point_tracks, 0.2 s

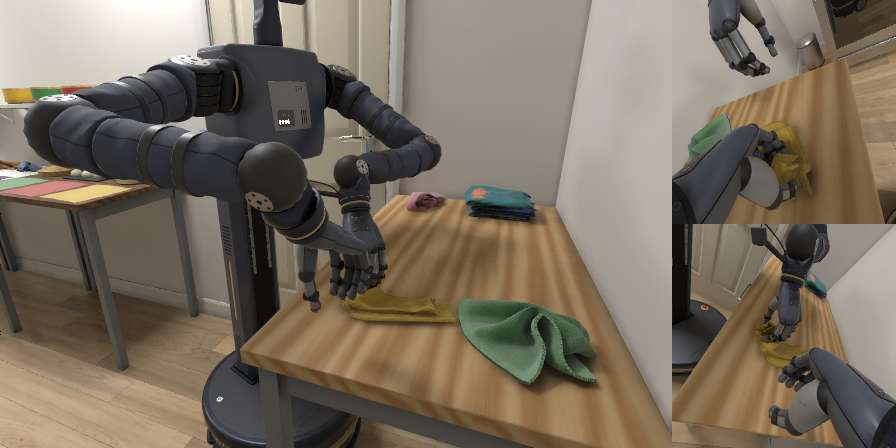R -14 104 545, 1 95 32, 60 -27 75, 34, tips 15 22 124, 21 71 125, 4 72 125, -13 72 122, -28 74 109. L 36 114 745, 1 93 38, -17 -37 91, 34, tips 14 -26 124, 21 -74 125, 4 -75 126, -13 -69 121, -28 -71 109. Base. Camera 1172, -2 -95 -32
0: (323.8, 216.1, 0.506)
1: (313.7, 302.0, 0.525)
2: (336.6, 286.8, 0.565)
3: (0.015, 0.022, 0.124)
4: (0.021, 0.071, 0.125)
5: (0.004, 0.072, 0.125)
6: (-0.013, 0.072, 0.122)
7: (-0.028, 0.074, 0.109)
10: (353.6, 224.7, 0.699)
11: (350.3, 273.3, 0.769)
12: (356.1, 287.2, 0.720)
13: (0.014, -0.026, 0.124)
14: (0.021, -0.074, 0.125)
15: (0.004, -0.075, 0.126)
16: (-0.013, -0.069, 0.121)
17: (-0.028, -0.071, 0.109)
base: (0.000, 0.000, 0.000)

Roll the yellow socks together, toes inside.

0: (323.7, 216.1, 0.506)
1: (313.5, 302.0, 0.524)
2: (336.6, 286.7, 0.565)
10: (352.7, 222.9, 0.704)
11: (350.6, 274.9, 0.765)
12: (356.3, 286.4, 0.716)
13: (0.015, -0.031, 0.124)
15: (0.004, -0.074, 0.125)
16: (-0.012, -0.068, 0.121)
17: (-0.028, -0.072, 0.109)
